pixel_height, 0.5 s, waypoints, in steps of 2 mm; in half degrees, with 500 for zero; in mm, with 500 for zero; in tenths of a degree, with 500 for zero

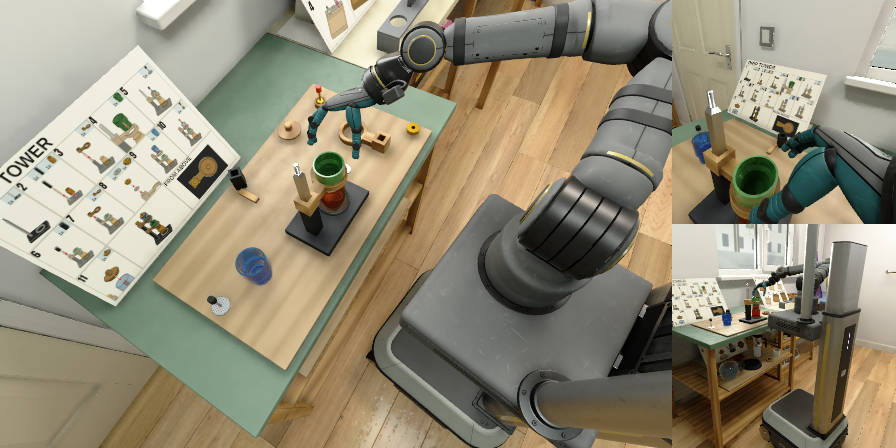R -46 541 418, -25 81 -53, -91 -1 42, 74, tips 13 -4 104, 18 82 105, 3 82 105. Base. Camera 1486, -7 90 43, 100 8 0

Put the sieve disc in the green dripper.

R333143473500500500495t500498500i498504500m500479494 B500500500
